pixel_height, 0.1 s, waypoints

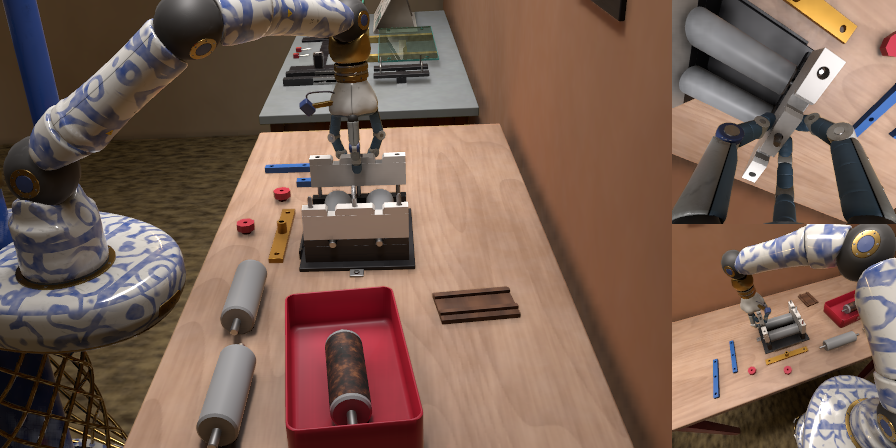R 8 510 1285, 1 100 -7, 7 7 100, 21, tips 0 -19 150, 15 10 146, -15 10 146. Base. Camera 627, -3 44 90, 100 6 0

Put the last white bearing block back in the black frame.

R357172093500500500485t500523489i496485495m504485495 B501500500
